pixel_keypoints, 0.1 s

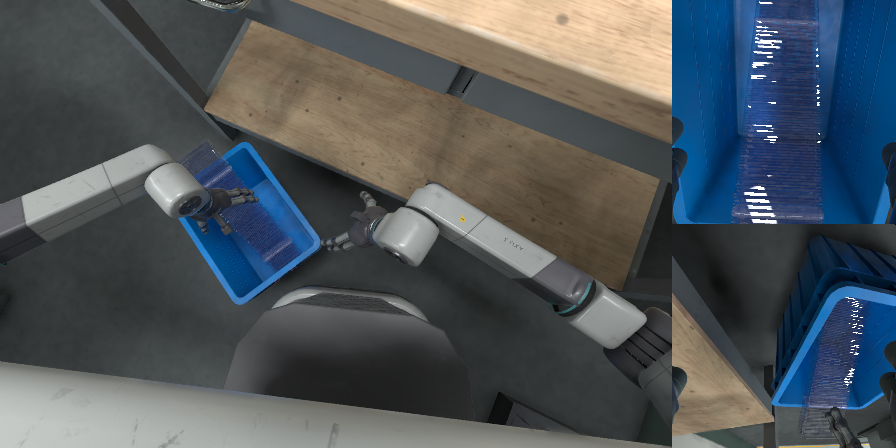R 25 -8 697, -39 -14 91, -58 80 -13, 126, tips 0 -75 145, 12 74 147, -12 73 147. L -278 -29 766, 3 12 99, -80 59 -5, 126, tips 0 76 146, 12 -74 147, -12 -74 147. Camera 1096, -5 -15 -99

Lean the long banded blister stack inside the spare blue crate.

R535504500t500500501i500500500m500500500 L367468460366508466413456466t500500500i500500500m500501500
